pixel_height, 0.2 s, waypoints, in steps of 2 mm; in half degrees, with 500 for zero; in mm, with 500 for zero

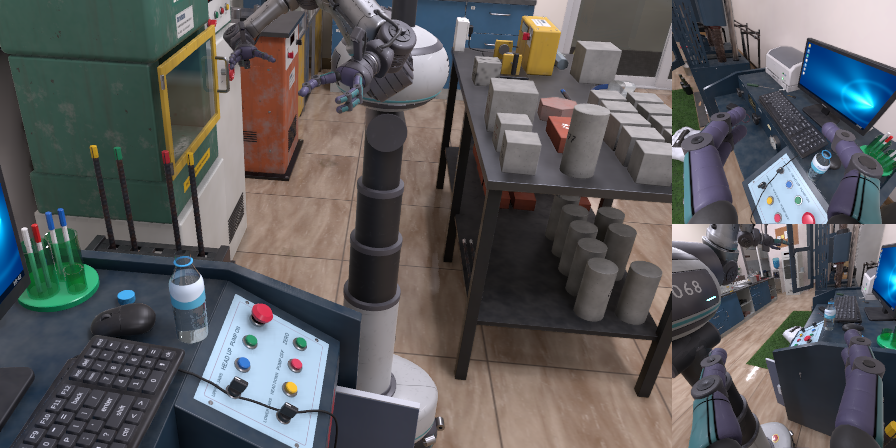R -184 399 1442, 31 7 -95, -95 5 -30, 83, tips 0 -50 96, 8 49 97, -8 49 97. L -8 281 845, -61 25 -75, -78 -2 63, 57, tips 0 35 96, 8 -33 97, -8 -33 97. Camera 1573, 2 50 87, 100 -4 0

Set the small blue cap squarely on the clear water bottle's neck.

R251061587 L291111632506510487492t500495500i500504500m500504500
